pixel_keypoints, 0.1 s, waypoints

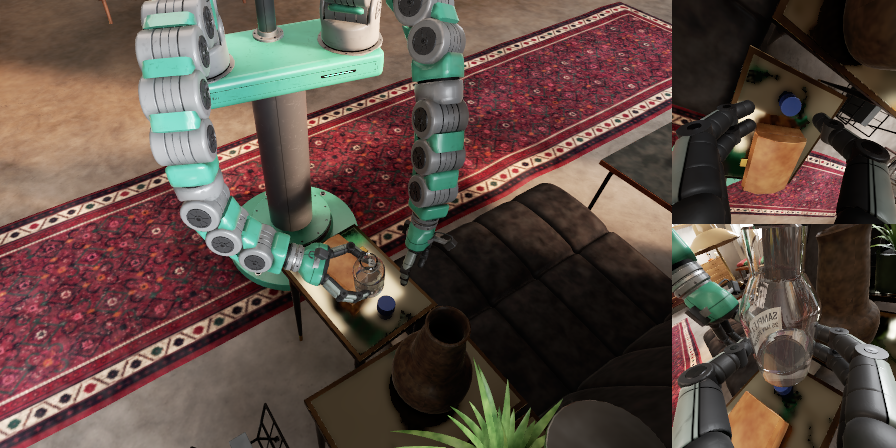R 64 116 1015, 95 27 15, -19 88 -44, 61, tips 0 -41 145, 12 37 147, -12 38 147. L 184 112 1131, -9 78 61, -49 50 -71, 64, tips 0 41 145, 12 -40 146, -12 -40 147. Camera 1511, 0 -66 -75

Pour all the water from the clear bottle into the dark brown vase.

R507556467563552458558598477t500529493i500476495m500475495 L611473482591550474604522483t500501500i500500500m500499500
